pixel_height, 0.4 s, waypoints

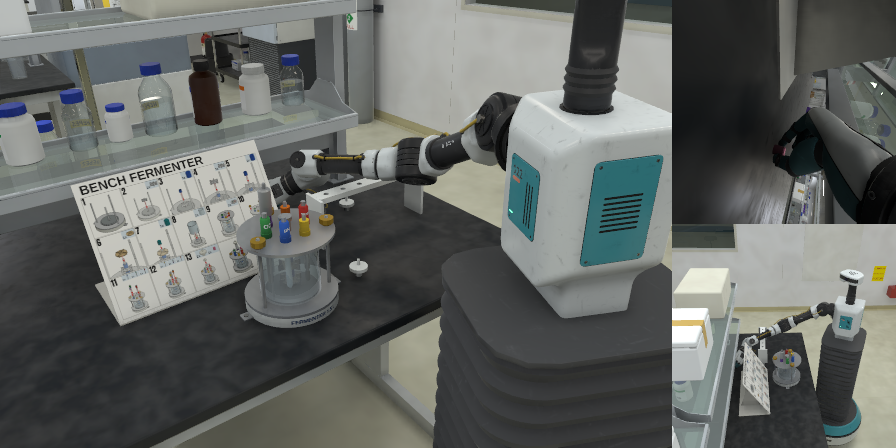R -254 695 1411, -55 62 56, -71 -1 -70, 4, tips 15 33 125, 15 60 126, 6 44 74, -10 40 66, -21 39 60. Base. Camera 710, -2 46 89, 100 4 0

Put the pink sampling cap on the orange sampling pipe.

R252208025500500500496t501517494i502484495m500500495r500500495l501501496 B500500500
